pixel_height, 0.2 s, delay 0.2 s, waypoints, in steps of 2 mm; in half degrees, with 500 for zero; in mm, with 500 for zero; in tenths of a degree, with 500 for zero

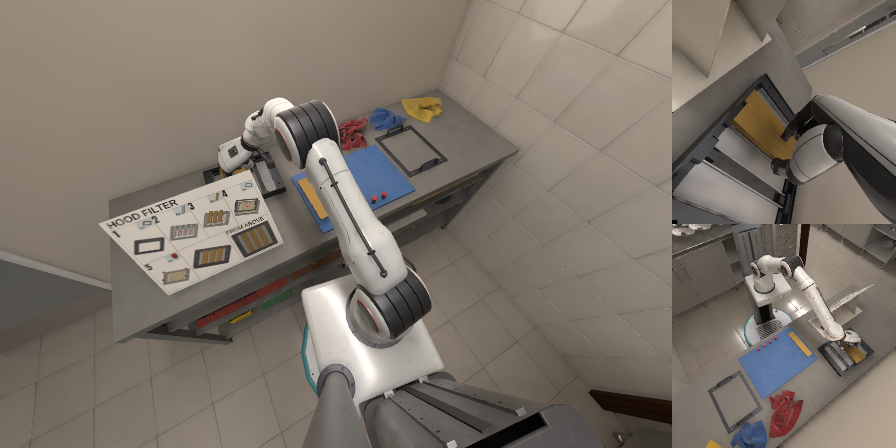R -405 729 664, -18 92 34, -91 -2 -42, 20, tips 20 40 177, 22 100 178, 9 64 89, -14 61 79, -31 59 72. Base. Camera 1640, 0 87 50, 100 0 0

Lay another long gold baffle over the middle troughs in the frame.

R242176449500499499484t501514497i502486497m500499500r500500499l501500500 B500500500
